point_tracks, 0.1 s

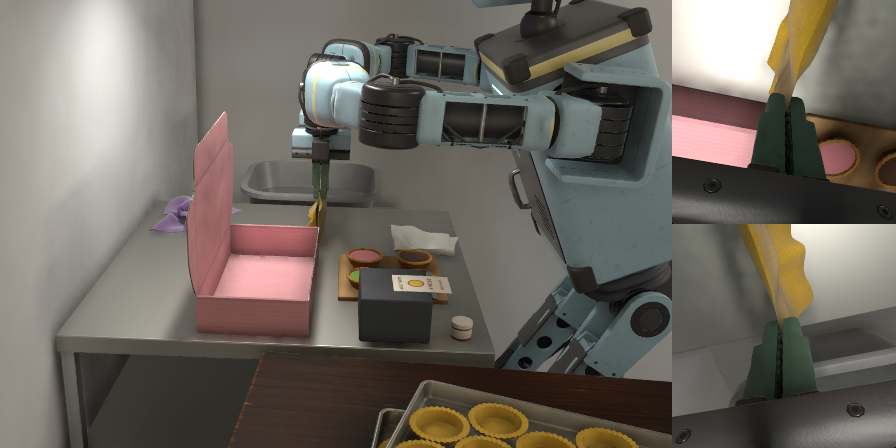R -27 -130 1683, -4 93 36, -100 -5 1, 2. L -31 -63 1500, -4 94 35, 100 5 -2, 2. Base. Camera 580, 3 -94 -35
0: (325.0, 110.9, 1.640)
1: (327.9, 164.6, 1.683)
2: (318.0, 164.1, 1.683)
10: (320.9, 131.5, 1.458)
11: (324.7, 191.2, 1.500)
12: (313.5, 190.7, 1.500)
base: (0.000, 0.000, 0.000)

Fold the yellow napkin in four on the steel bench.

0: (332.6, 116.8, 1.646)
1: (333.6, 170.2, 1.688)
2: (324.6, 169.6, 1.688)
10: (329.7, 138.4, 1.462)
11: (331.5, 197.9, 1.503)
12: (320.9, 197.2, 1.504)
